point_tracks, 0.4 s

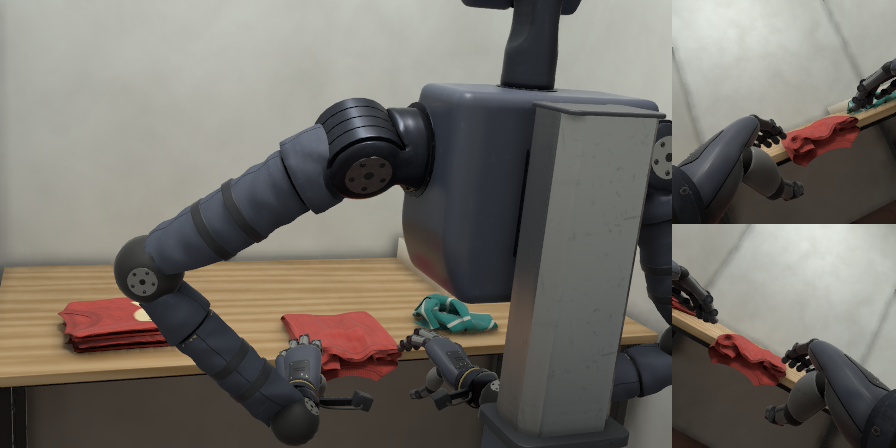R 134 263 1455, -51 39 77, -18 -92 35, 70, tips 15 4 124, 21 89 125, 4 89 125, -12 90 121, -27 87 110. L -32 264 1405, 13 37 92, 12 91 -39, 70, tips 15 -4 125, 21 -89 126, 4 -89 126, -13 -90 122, -28 -91 108. Base. Camera 610, 7 -97 -24
0: (450.4, 350.8, 1.363)
1: (414.5, 393.6, 1.439)
2: (404.1, 344.6, 1.471)
3: (0.015, 0.004, 0.124)
4: (0.021, 0.089, 0.125)
5: (0.004, 0.089, 0.125)
6: (-0.012, 0.090, 0.121)
7: (-0.027, 0.087, 0.110)
10: (305.1, 359.5, 1.294)
11: (319.4, 400.3, 1.387)
12: (313.9, 349.3, 1.422)
13: (0.015, -0.004, 0.125)
14: (0.021, -0.089, 0.126)
15: (0.004, -0.089, 0.126)
16: (-0.013, -0.090, 0.122)
17: (-0.028, -0.091, 0.108)
base: (0.000, 0.000, 0.000)

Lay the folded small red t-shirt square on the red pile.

0: (441.5, 365.5, 1.362)
1: (405.5, 404.7, 1.442)
2: (397.6, 354.7, 1.472)
3: (0.014, 0.004, 0.125)
5: (0.004, 0.090, 0.125)
6: (-0.012, 0.090, 0.122)
7: (-0.027, 0.091, 0.108)
10: (316.7, 375.6, 1.300)
11: (331.1, 411.2, 1.398)
12: (324.9, 359.7, 1.428)
base: (0.000, 0.000, -0.001)
